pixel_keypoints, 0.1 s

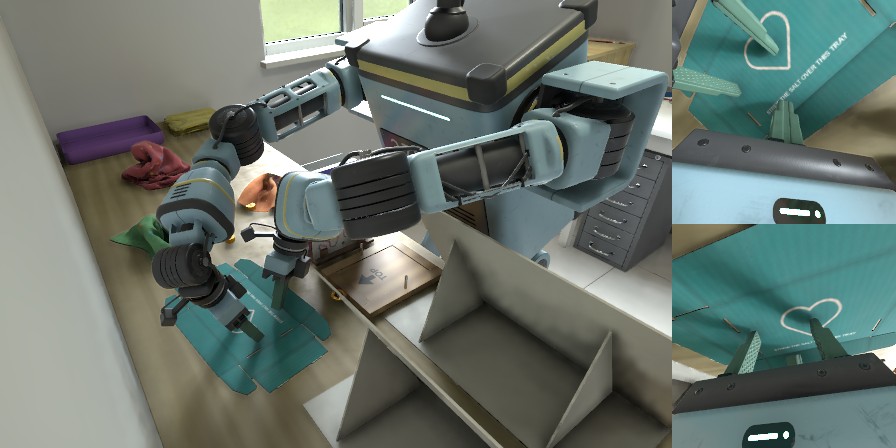R -174 196 856, 36 61 70, -62 -40 67, 70. L -119 161 890, -22 92 33, 29 -26 92, 0. Base. Camera 1434, -4 -84 -54

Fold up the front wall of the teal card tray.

R379607509424671509402633508 L452528488446602498442609499 B500500500
